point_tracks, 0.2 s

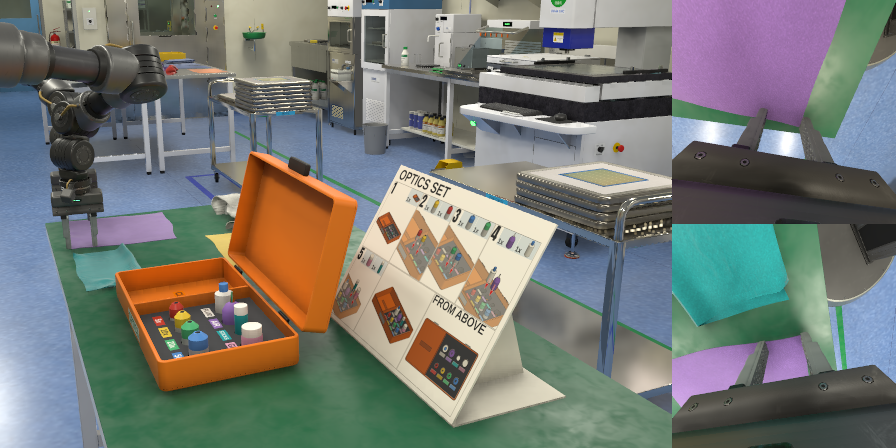R -593 42 1740, 0 96 29, -94 10 -33, 46. L -674 -19 1949, 1 96 28, -94 10 -33, 46. Base. Camera 543, 0 -96 -28
0: (75.4, 191.1, 1.705)
1: (95.5, 239.5, 1.751)
2: (65.6, 242.6, 1.729)
10: (72.2, 170.7, 1.914)
11: (63.7, 216.9, 1.938)
12: (90.3, 214.4, 1.960)
base: (0.000, 0.000, 0.000)

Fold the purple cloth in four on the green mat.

0: (75.5, 191.6, 1.706)
1: (94.7, 240.0, 1.750)
2: (66.7, 242.9, 1.730)
10: (72.3, 171.2, 1.915)
11: (64.5, 217.3, 1.939)
12: (89.6, 214.9, 1.959)
